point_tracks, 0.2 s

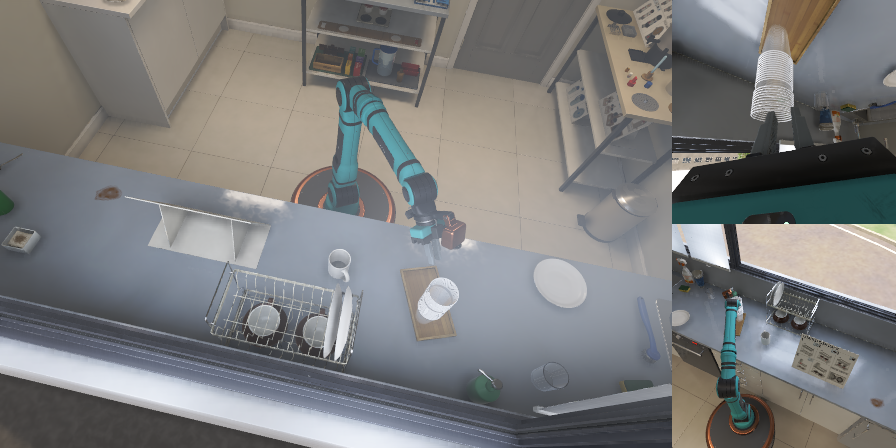R 302 104 1184, 27 91 31, 76 -40 51, 20. Base. Camera 1329, 6 -51 -86
0: (425.9, 221.3, 1.146)
1: (429.5, 260.1, 1.173)
2: (437.8, 254.2, 1.194)
base: (0.000, 0.000, 0.000)

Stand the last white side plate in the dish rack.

0: (446.0, 220.3, 1.197)
1: (450.6, 258.0, 1.216)
2: (456.1, 252.4, 1.243)
